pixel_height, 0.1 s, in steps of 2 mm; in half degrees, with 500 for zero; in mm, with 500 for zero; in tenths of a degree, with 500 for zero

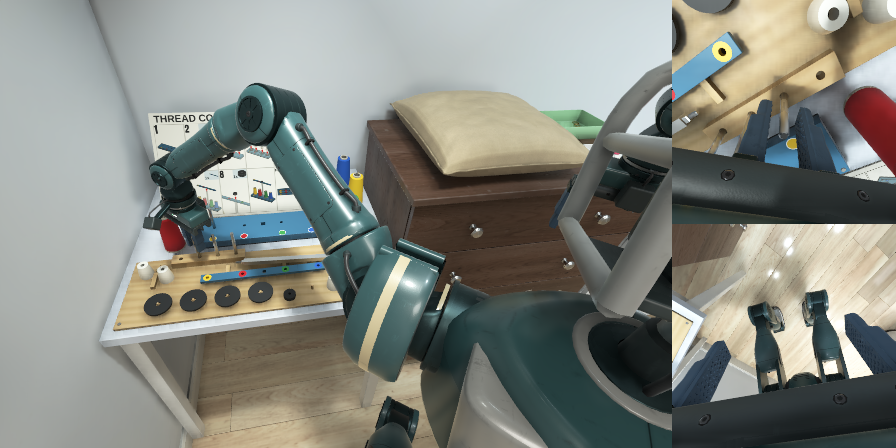R 446 353 400, 0 100 0, 87 0 -50, 110. L -321 584 574, 0 100 0, -82 0 57, 24. Base. Camera 1417, 3 66 75, 100 -4 0

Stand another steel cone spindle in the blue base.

R594232532 L195243416500500500476 B500500500
